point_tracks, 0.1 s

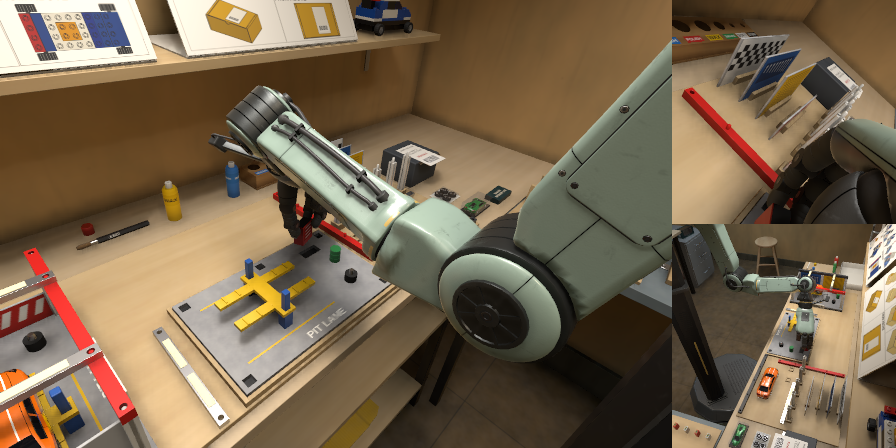R -60 -2 703, -7 82 57, 53 -45 72, 30, tips 20 31 148, 32 83 151, 8 78 148, -13 52 68. Base. Camera 1292, 8 -82 -57
0: (304.2, 163.4, 0.635)
1: (294.8, 228.1, 0.685)
2: (310.7, 216.0, 0.721)
3: (0.020, 0.031, 0.148)
4: (0.032, 0.083, 0.151)
5: (0.008, 0.078, 0.148)
6: (-0.013, 0.052, 0.068)
base: (0.000, 0.000, 0.000)

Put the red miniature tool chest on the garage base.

0: (308.1, 164.9, 0.632)
1: (300.1, 227.6, 0.688)
2: (313.3, 220.0, 0.711)
3: (0.024, 0.047, 0.144)
4: (0.029, 0.067, 0.147)
5: (0.008, 0.076, 0.148)
